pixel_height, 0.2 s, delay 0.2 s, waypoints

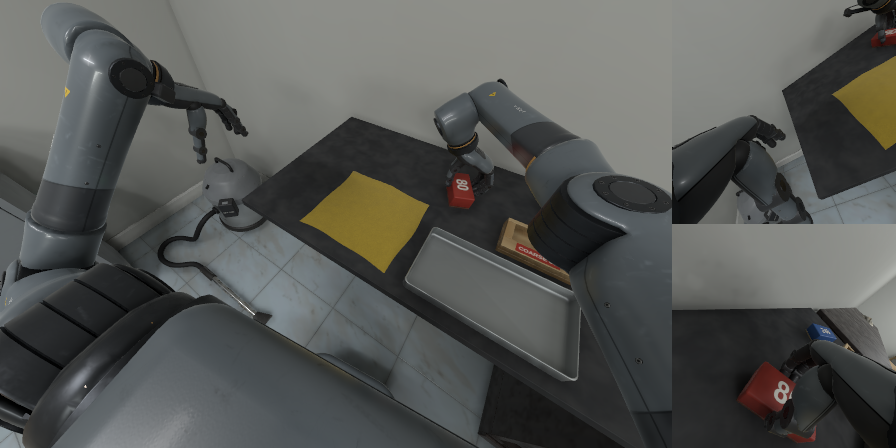R 366 443 486, 0 100 1, 98 0 -18, 49, tips 17 11 124, 26 76 125, 6 76 124, -15 76 121. L -253 284 445, 0 100 0, -44 0 -90, 96, tips 17 13 122, 29 -106 123, 6 -107 125, -18 -107 121. Base. Camera 480, 0 79 61, 100 0 0

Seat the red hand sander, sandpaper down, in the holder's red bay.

R467175066499500501485t503540490i498477494m500486497r500495499 L221142196 B500500500
